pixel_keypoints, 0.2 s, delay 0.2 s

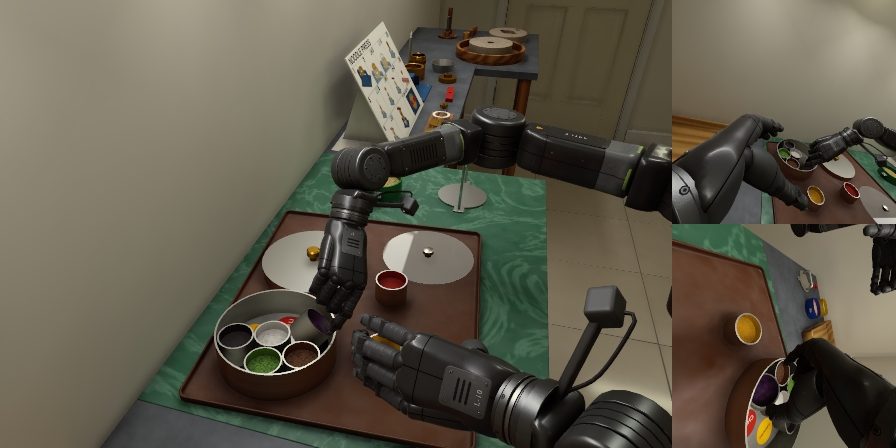R -13 130 865, -43 77 48, 20 59 -78, 44, tips 15 6 124, 15 88 126, 6 43 74, -10 40 66, -21 39 59. L 88 120 580, -8 -4 100, 97 22 9, 96, tips 15 12 123, 21 -106 124, 4 -106 125, -13 -107 122, -28 -104 102. Camera 676, -1 -84 -54

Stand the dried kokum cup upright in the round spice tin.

R510534516475603509484641514t500500500i500500500m500500499r500500500l500500500 L616721500634684500529651500
